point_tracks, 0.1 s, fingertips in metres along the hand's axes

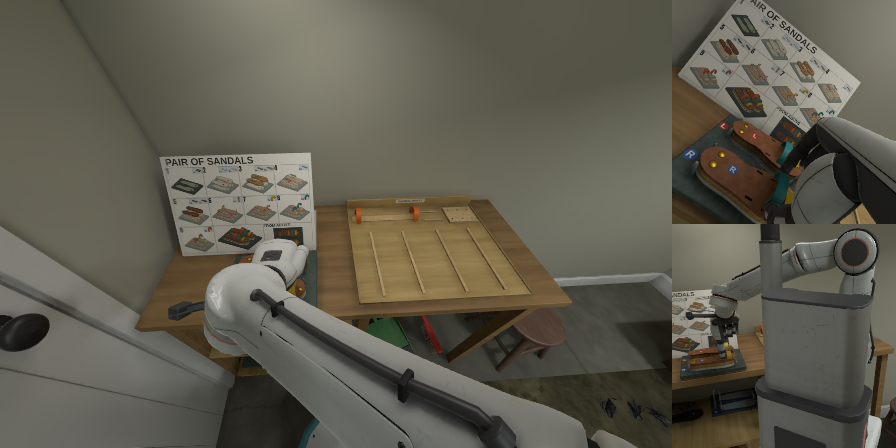R -140 147 557, -1 60 80, -5 -80 60, 28, tips 21 33 177, 21 101 178, 9 64 89, -14 60 80, -31 60 72. Base. Head 43 46. Camera 1386, 0 -69 -72
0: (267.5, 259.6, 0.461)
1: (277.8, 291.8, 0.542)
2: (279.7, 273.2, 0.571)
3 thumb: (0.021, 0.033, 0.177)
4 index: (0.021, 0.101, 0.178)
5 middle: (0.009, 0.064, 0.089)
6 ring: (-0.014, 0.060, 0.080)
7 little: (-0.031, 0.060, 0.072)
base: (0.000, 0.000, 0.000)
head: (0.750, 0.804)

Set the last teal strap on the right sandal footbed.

0: (268.2, 260.9, 0.463)
1: (278.3, 289.6, 0.549)
2: (279.6, 277.0, 0.569)
3 thumb: (0.023, 0.053, 0.173)
4 index: (0.024, 0.082, 0.174)
7 little: (-0.030, 0.059, 0.073)
